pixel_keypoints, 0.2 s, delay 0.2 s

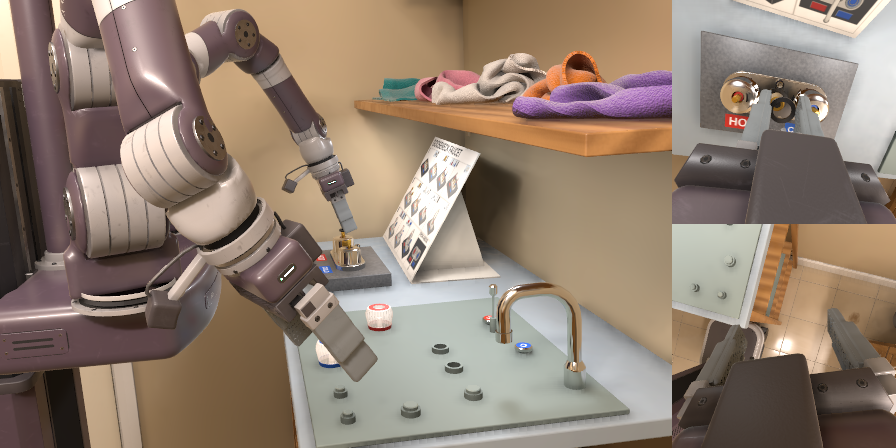R -8 110 616, 52 73 45, 53 14 -84, 94. L 26 1 1458, 38 90 23, 13 19 -97, 30. Base. Camera 423, -6 -98 -21

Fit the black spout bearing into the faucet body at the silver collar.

R416540499461652499524706499 L490433505512510510509505501 B500500500
